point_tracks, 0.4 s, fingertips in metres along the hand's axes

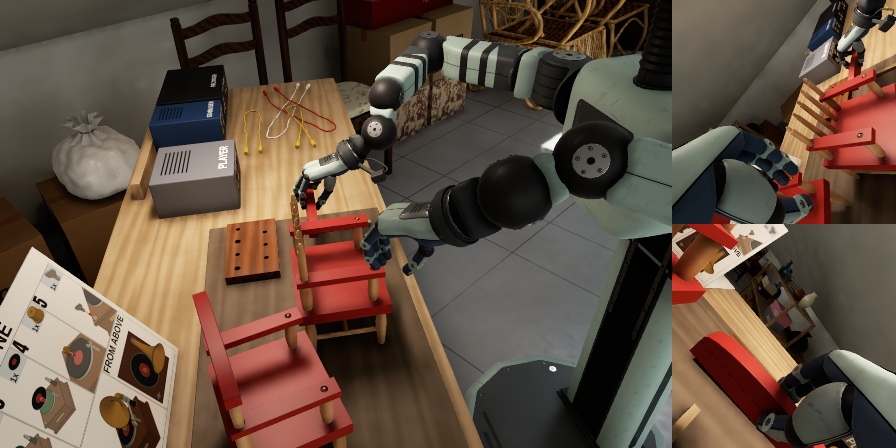R -51 -42 1067, -25 81 52, -96 -13 -27, 15, tips 13 27 105, 18 54 106, 3 54 105, -9 34 56. L 77 47 652, -12 73 68, 82 45 -34, 20, tips 13 -23 105, 18 -56 106, 4 -56 105, -10 -56 102. Base. Camera 714, -6 -80 -59
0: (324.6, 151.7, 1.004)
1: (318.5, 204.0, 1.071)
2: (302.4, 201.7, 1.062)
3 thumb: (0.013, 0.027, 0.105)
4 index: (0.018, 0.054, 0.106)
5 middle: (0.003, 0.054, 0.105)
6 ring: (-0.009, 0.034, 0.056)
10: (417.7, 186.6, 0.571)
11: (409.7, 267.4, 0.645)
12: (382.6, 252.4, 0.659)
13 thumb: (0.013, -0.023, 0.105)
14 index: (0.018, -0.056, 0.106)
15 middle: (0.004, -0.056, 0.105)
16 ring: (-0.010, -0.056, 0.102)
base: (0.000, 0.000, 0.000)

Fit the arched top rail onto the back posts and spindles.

0: (325.4, 113.8, 0.921)
1: (317.1, 172.7, 0.988)
2: (306.9, 171.5, 0.982)
3 thumb: (0.012, 0.037, 0.103)
4 index: (0.018, 0.050, 0.105)
5 middle: (0.003, 0.049, 0.104)
6 ring: (-0.008, 0.034, 0.056)
10: (417.7, 186.9, 0.571)
11: (409.8, 267.8, 0.645)
12: (382.3, 252.5, 0.659)
15 middle: (0.003, -0.056, 0.105)
16 ring: (-0.010, -0.057, 0.102)
